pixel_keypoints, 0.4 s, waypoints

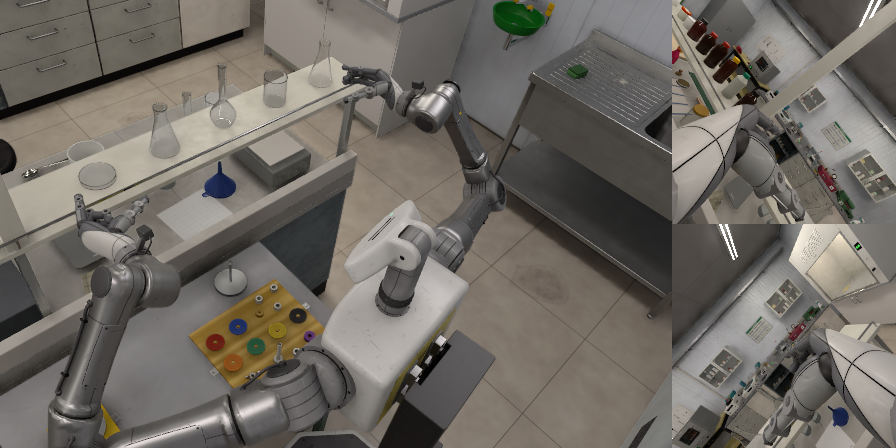R 30 -364 1438, -100 0 -3, -2 -75 66, 94, tips 9 -10 133, 22 112 135, 4 87 131, -12 94 132. L -439 -48 1090, -8 -70 71, 100 -1 10, 73, tips 9 10 133, 17 -112 134, 7 -47 80, -11 -43 71. Camera 1523, 13 -66 -74

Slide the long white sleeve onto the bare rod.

R557289500511304505510273495t500500500i495500500m502460450r501449441 L262529500301462500249462500t500500500i500500500m500500500r500500500
